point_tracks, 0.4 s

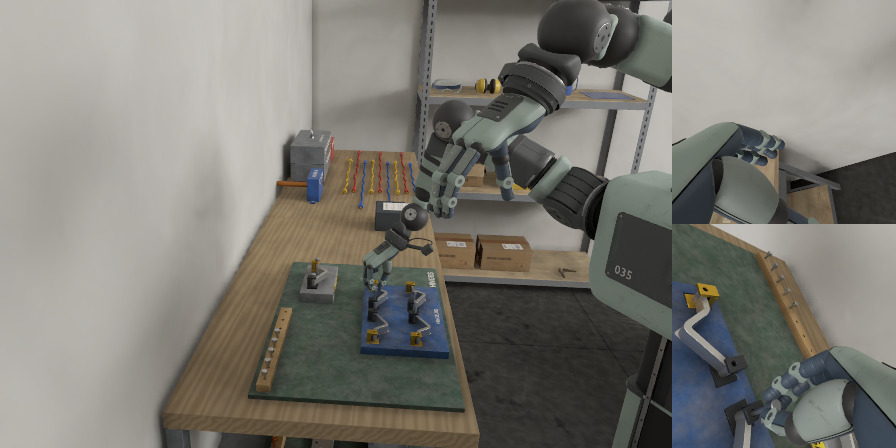R 101 159 1370, -4 93 37, -94 9 -33, 4, tips 12 31 104, 20 47 105, 5 48 105, -8 36 46. L 153 -29 604, -1 93 37, 90 -15 40, 81, tips 13 10 103, 18 -89 104, 3 -89 105, -11 -90 102. Base. Camera 1613, 2 -93 -38
0: (378.3, 242.5, 1.326)
1: (379.4, 285.3, 1.374)
2: (370.7, 286.6, 1.366)
3: (0.012, 0.031, 0.104)
4: (0.020, 0.047, 0.105)
5: (0.005, 0.048, 0.105)
6: (-0.008, 0.036, 0.046)
10: (484.6, 87.4, 0.559)
11: (507.1, 191.6, 0.624)
12: (434.6, 203.3, 0.584)
13: (0.013, 0.010, 0.103)
14: (0.018, -0.089, 0.104)
15: (0.003, -0.089, 0.105)
16: (-0.011, -0.090, 0.102)
base: (0.000, 0.000, 0.000)

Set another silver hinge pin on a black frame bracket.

0: (378.2, 244.4, 1.328)
1: (379.0, 287.2, 1.376)
2: (370.9, 288.4, 1.368)
3: (0.012, 0.030, 0.104)
10: (484.7, 87.4, 0.559)
11: (507.3, 191.6, 0.624)
12: (434.8, 203.4, 0.584)
